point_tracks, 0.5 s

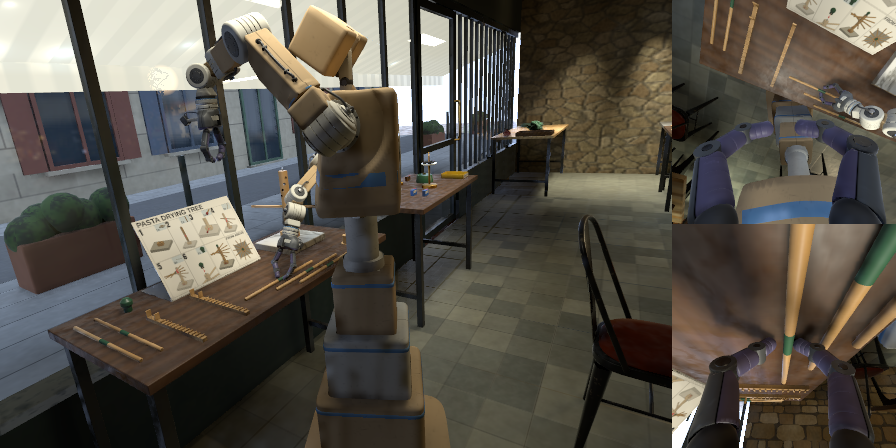R -198 186 1458, -19 97 -13, 82 9 -56, 19, tips 0 -17 146, 0 19 147. L -347 -179 1166, 9 96 28, 16 -29 95, 22, tips 0 20 130, 0 -19 130. Base. Camera 582, -8 -96 -28
0: (287.4, 241.8, 1.474)
1: (276.5, 273.3, 1.469)
2: (284.6, 275.0, 1.447)
3: (0.000, -0.017, 0.146)
4: (0.000, 0.019, 0.147)
10: (208.3, 118.9, 1.132)
11: (218.5, 160.4, 1.185)
12: (212.2, 162.4, 1.146)
13: (0.000, 0.020, 0.130)
14: (0.000, -0.019, 0.130)
base: (0.000, 0.000, 0.000)

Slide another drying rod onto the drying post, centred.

0: (285.1, 241.6, 1.481)
1: (274.2, 272.9, 1.478)
2: (282.5, 274.7, 1.455)
3: (0.000, -0.023, 0.147)
4: (0.000, 0.016, 0.146)
10: (208.3, 118.9, 1.133)
11: (218.5, 160.5, 1.186)
12: (212.2, 162.5, 1.146)
